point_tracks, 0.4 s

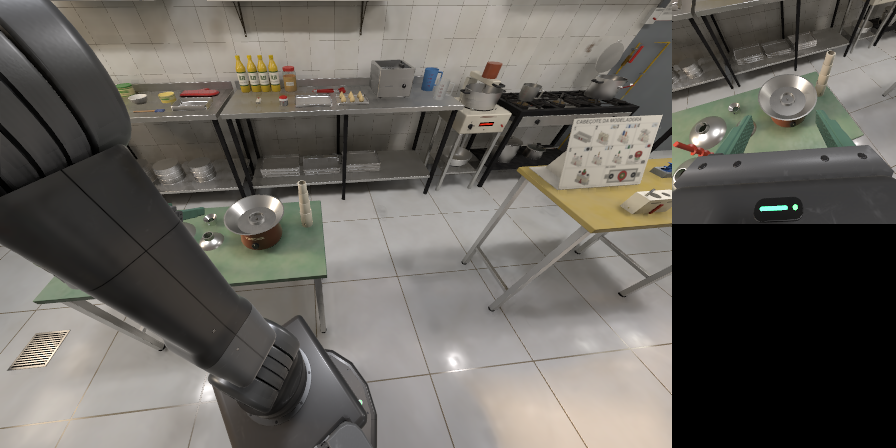R -392 -37 574, 18 -20 96, 98 12 -15, 85. Base. Camera 1484, 0 -69 -72
0: (133.1, 216.6, 0.458)
1: (164.4, 206.3, 0.582)
2: (200.3, 210.8, 0.566)
base: (0.000, 0.000, 0.000)

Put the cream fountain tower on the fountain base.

0: (180.8, 181.7, 0.509)
1: (202.1, 190.1, 0.634)
2: (229.9, 193.2, 0.621)
